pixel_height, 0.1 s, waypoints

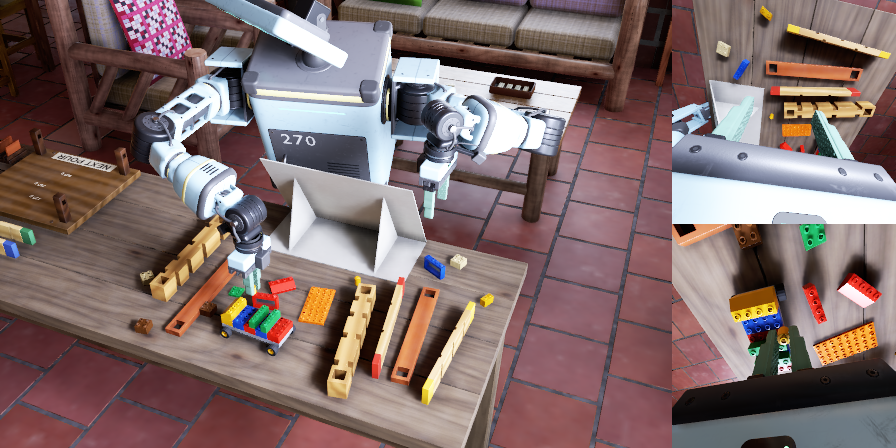R -222 1133 1329, -2 100 0, 46 1 89, 14. L 204 932 1371, -1 100 -1, -46 -1 -89, 75. Base. Camera 1244, -1 58 81, 100 2 0

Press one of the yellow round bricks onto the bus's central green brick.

R261294106499497500486 L434202312501501499500 B499499501
